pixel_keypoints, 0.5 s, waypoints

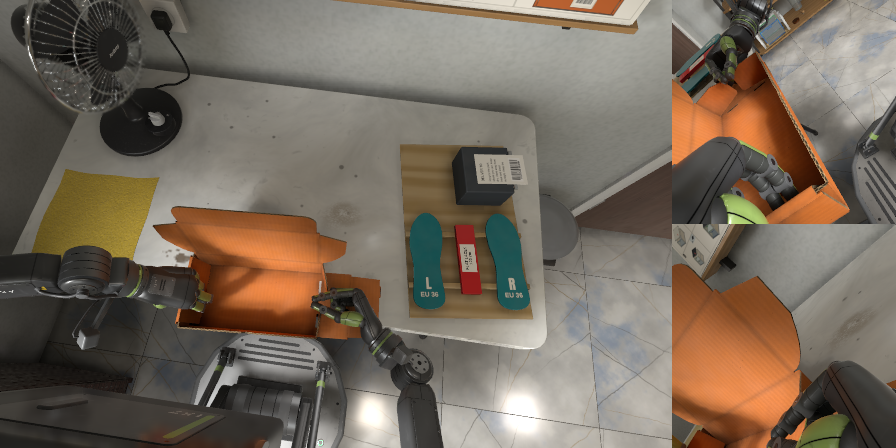R -37 162 737, -99 -8 13, 13 -91 39, 0, tips 15 43 125, 16 54 126, 6 44 69, -10 40 61, -21 40 56. L -304 165 753, -5 36 93, -100 -8 -2, 20, tips 15 -29 124, 24 -64 125, 6 -65 125, -10 -40 66, -22 -39 59. Base. Camera 809, 1 -35 -94

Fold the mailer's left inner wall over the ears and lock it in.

R539626500480624500482609500t500504499i501495499m500500500r500501500l500500499 L333603501349617501358618500t503468488i498515495m499514494r500500496l501499497 B500500500
